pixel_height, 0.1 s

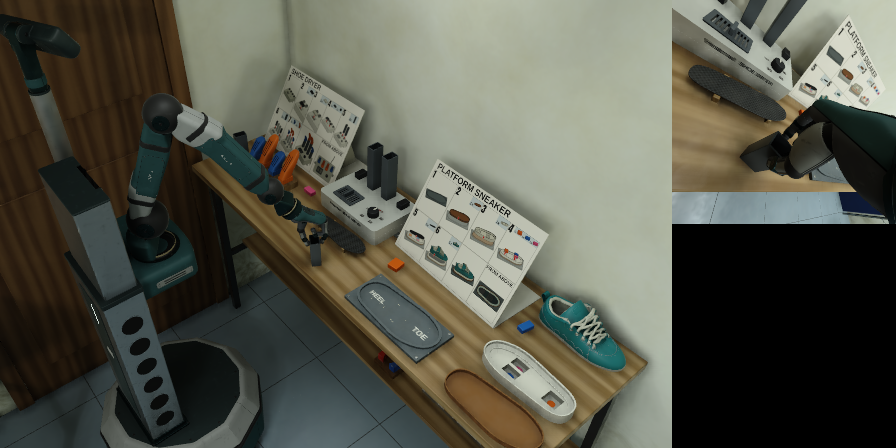R -92 1286 1408, 2 100 -8, 98 -1 21, 15, tips 15 25 124, 15 67 125, 7 44 71. Base. Camera 1370, -1 66 76, 100 2 0

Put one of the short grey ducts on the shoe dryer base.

R314240083518526502485t501504500i500497499m500499499 B500500500
